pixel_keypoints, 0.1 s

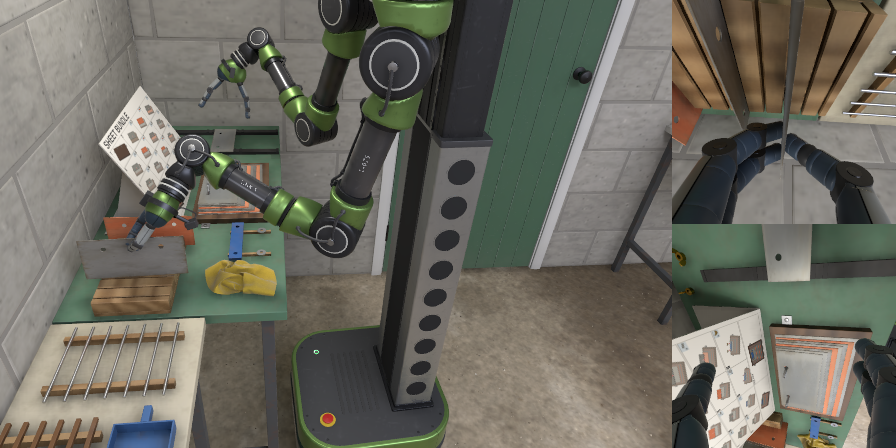R -359 -375 1594, -25 92 30, 95 17 28, 126, tips 0 -75 146, 12 74 147, -12 73 147. L -439 45 1067, -64 68 35, 11 54 -84, 0, tips 0 6 144, 12 -6 146, -12 -6 146. Base. Camera 1583, 5 -83 -56

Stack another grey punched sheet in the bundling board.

R396271500t500501500i500499500m500499500 L332436485302498488305488494t500471480i500526484m500525485 B500500500
